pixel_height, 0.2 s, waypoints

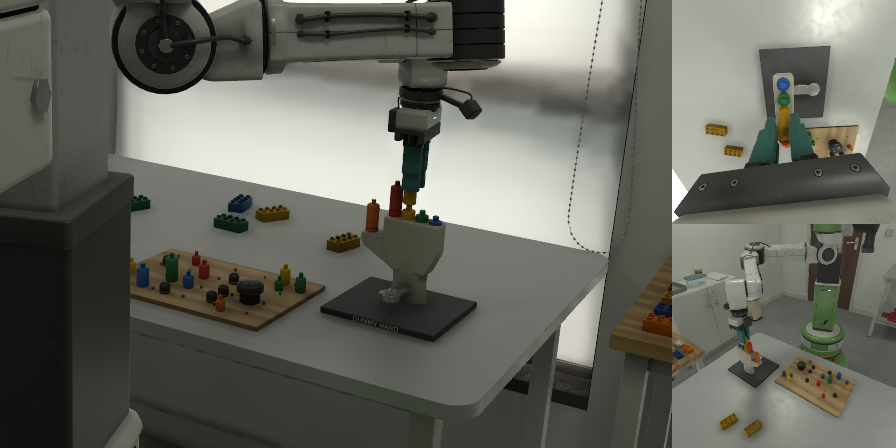R 153 439 1683, 0 100 0, -35 0 -94, 19. Base. Camera 651, 2 29 96, 100 -6 0

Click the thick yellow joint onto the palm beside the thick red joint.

R412184206500508500481 B500500500
